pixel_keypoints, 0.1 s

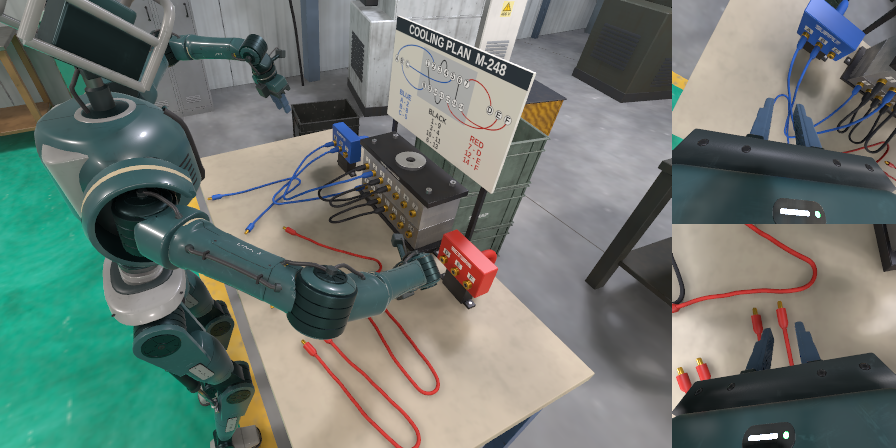R 116 153 942, -28 28 92, 88 -30 36, 31. L -169 -376 1196, 27 49 83, 71 48 -52, 28. Base. Camera 808, 1 -75 -67

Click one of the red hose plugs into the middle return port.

R564579503536595502553584502 L430277501450327502441320501 B500500500
